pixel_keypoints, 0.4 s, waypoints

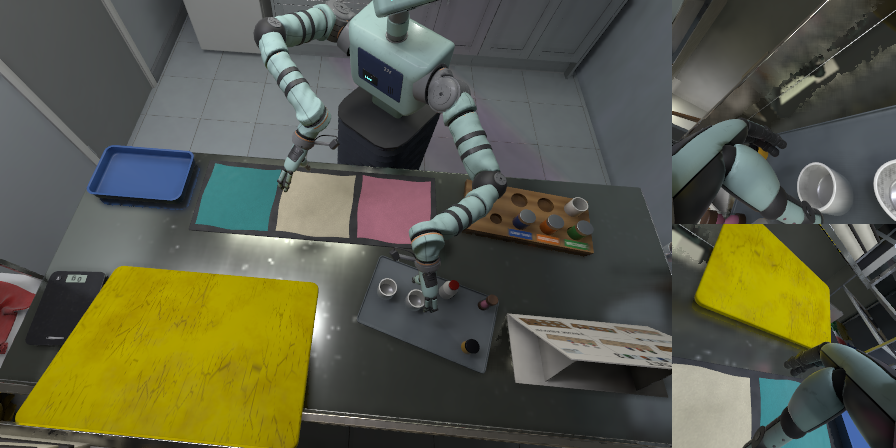R -118 -137 1024, -1 44 90, -68 66 -33, 81, tips 13 -10 103, 18 89 104, 3 90 105. L 238 199 962, -2 44 90, -31 -86 41, 73, tips 13 3 104, 18 -82 105, 3 -82 105. Base. Camera 1055, 1 -44 -90

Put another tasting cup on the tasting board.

R456393500472415500448446500 L589595560571588555586635553t500500500i500500500m500500500 B500500500
